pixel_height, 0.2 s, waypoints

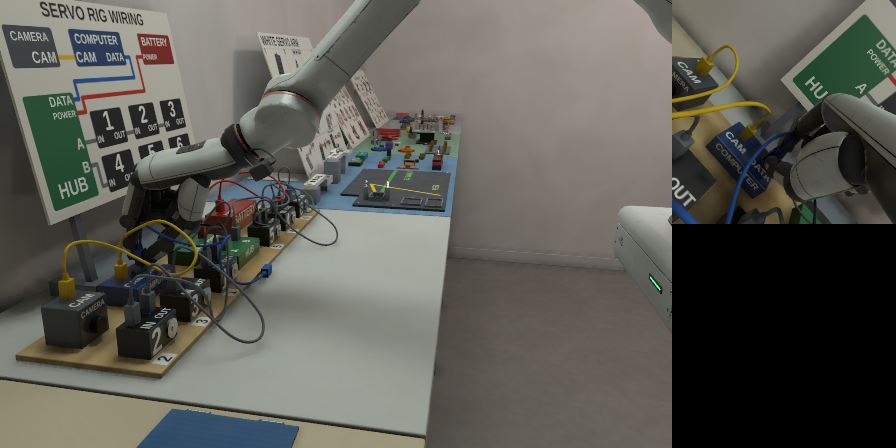R -269 282 834, -31 94 13, -95 -30 -6, 0, tips 37 68 171, 31 93 181, 8 53 98, -14 52 85, -30 52 79. Base. Camera 344, 0 28 96, 100 -1 0

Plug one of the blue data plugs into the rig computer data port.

R156250058500500499500t498510496i499485496r500499501l501500500 B500500500
